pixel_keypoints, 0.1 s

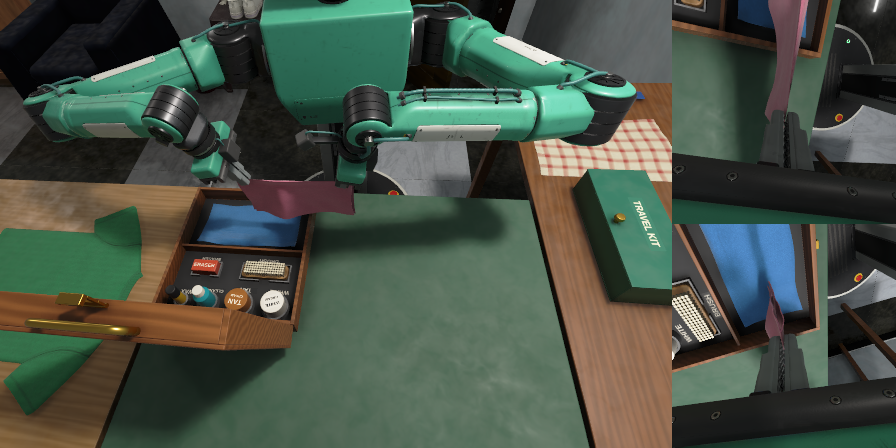R -199 -98 766, 35 40 85, 9 -92 39, 3. L 14 -90 740, -16 36 92, 9 -92 38, 3. Base. Camera 767, -6 -55 -83

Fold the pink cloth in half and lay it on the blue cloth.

R351372523388428521391410523 L493375525486413524484431522 B500500500
